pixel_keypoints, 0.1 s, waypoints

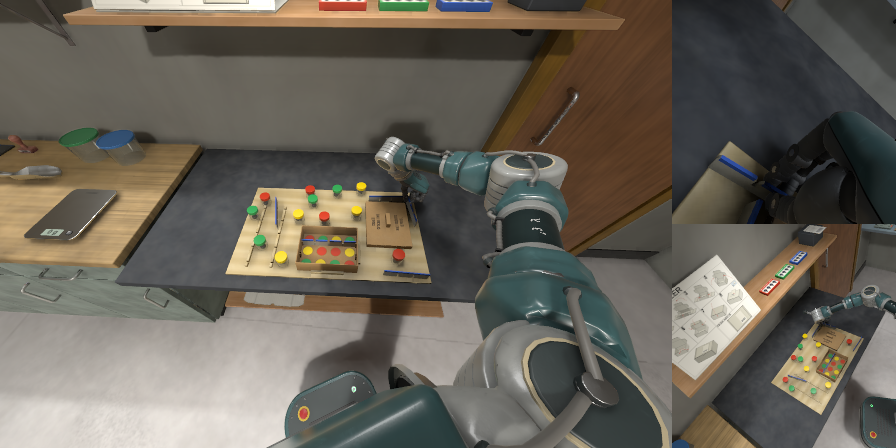R 260 -90 793, 0 61 79, 100 -3 2, 0, tips 15 38 125, 24 52 126, 6 53 126, -10 40 66, -21 39 60. Base. Head -21 52. Camera 607, 0 -61 -79

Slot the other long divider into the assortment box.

R582419501568461500577460500t503523491i496489495m499491494r500500497l501500497 B500500500 E501500
